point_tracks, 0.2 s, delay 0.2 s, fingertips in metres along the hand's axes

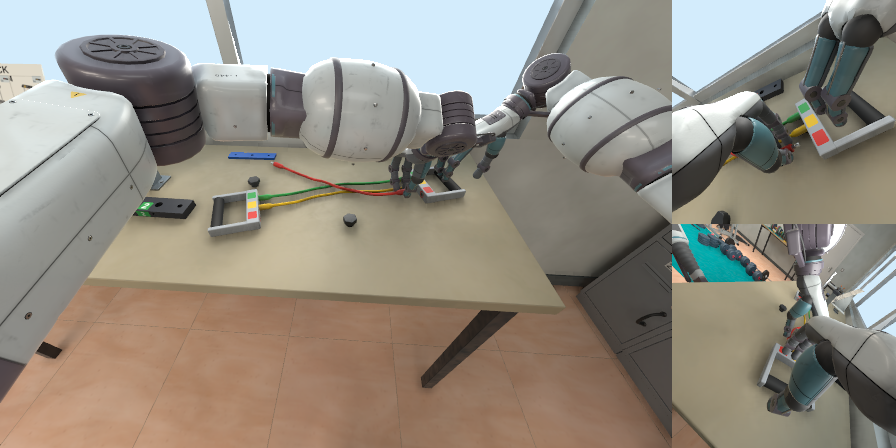R 340 -137 665, -12 72 69, -97 7 -24, 84, tips 21 5 153, 30 110 155, 5 110 154. L 186 -98 667, 0 70 71, 26 69 -68, 8, tips 22 -43 153, 32 -71 155, 6 -72 155. Base. Camera 440, 0 -71 -71
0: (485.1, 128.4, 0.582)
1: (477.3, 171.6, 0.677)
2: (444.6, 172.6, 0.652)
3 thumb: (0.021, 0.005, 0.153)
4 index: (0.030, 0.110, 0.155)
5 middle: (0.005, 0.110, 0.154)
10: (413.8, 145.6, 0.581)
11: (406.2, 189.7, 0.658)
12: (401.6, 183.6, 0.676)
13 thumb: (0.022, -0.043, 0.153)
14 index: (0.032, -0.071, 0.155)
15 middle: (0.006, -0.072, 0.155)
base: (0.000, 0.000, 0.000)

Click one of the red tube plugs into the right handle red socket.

0: (485.0, 128.8, 0.582)
1: (477.2, 171.9, 0.678)
2: (444.5, 172.9, 0.652)
10: (413.0, 154.8, 0.595)
11: (405.1, 196.3, 0.674)
12: (401.8, 191.9, 0.687)
13 thumb: (0.026, -0.073, 0.142)
14 index: (0.029, -0.051, 0.147)
15 middle: (0.007, -0.061, 0.150)
